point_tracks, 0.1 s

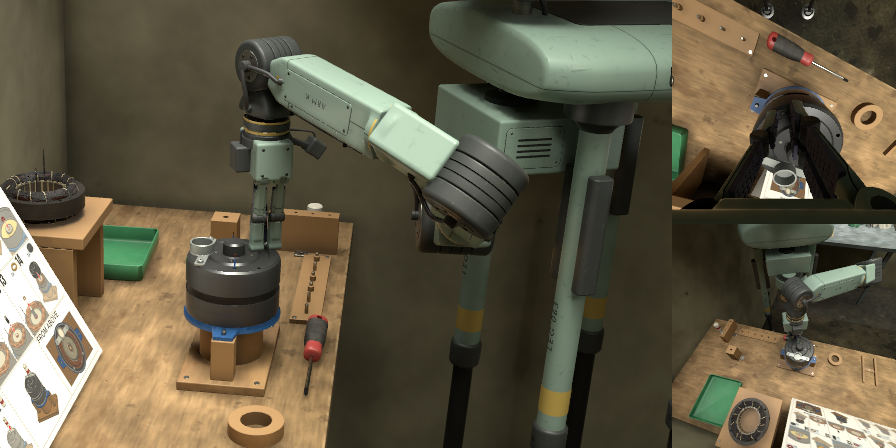R -103 15 1574, -6 93 36, 36 35 -86, 14. Base. Camera 768, 6 -93 -36
0: (264.7, 152.5, 1.531)
1: (258.1, 229.7, 1.589)
2: (265.2, 238.4, 1.560)
base: (0.000, 0.000, 0.000)

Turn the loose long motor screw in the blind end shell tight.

0: (264.2, 152.6, 1.531)
1: (257.2, 229.3, 1.590)
2: (265.0, 239.0, 1.557)
